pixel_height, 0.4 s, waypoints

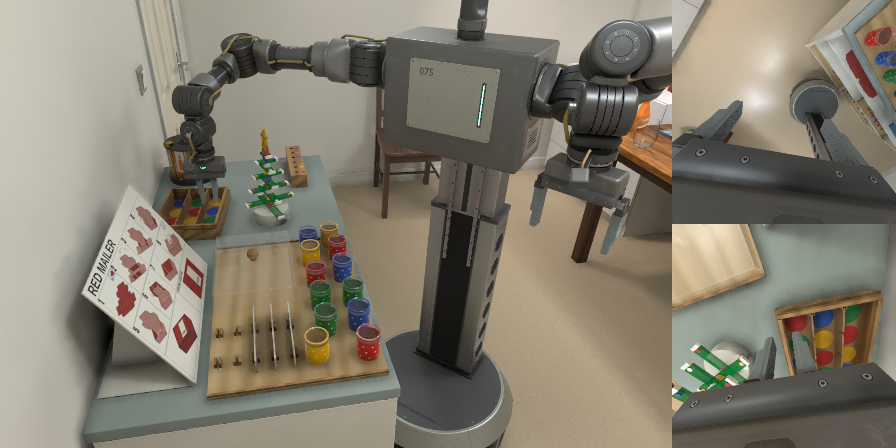R -374 670 1254, -1 100 1, -100 -1 -8, 24. L 383 442 694, 0 100 0, -69 0 73, 110. Base. Camera 801, -1 52 85, 100 1 0

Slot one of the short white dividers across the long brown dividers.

R219224130500496500500 L569231359500500500500 B500500500
